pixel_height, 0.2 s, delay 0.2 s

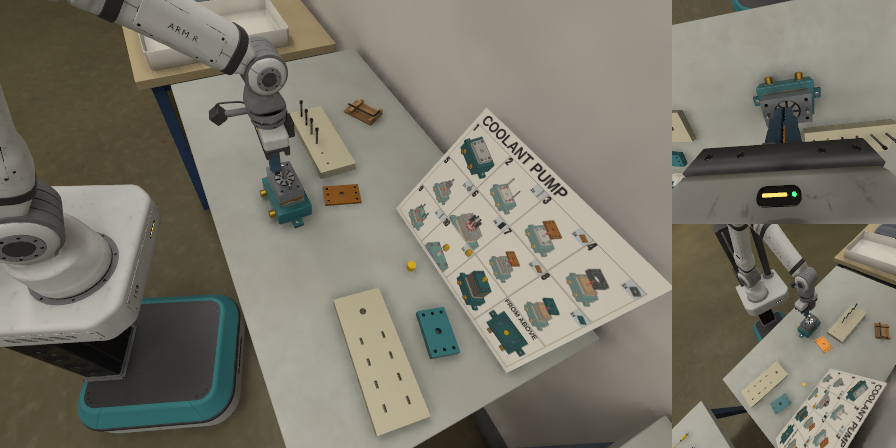R -101 552 523, 1 100 0, -36 0 93, 3. Base. Camera 693, 5 83 56, 100 -5 0

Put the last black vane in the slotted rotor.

R273168125500497500497 B500500500
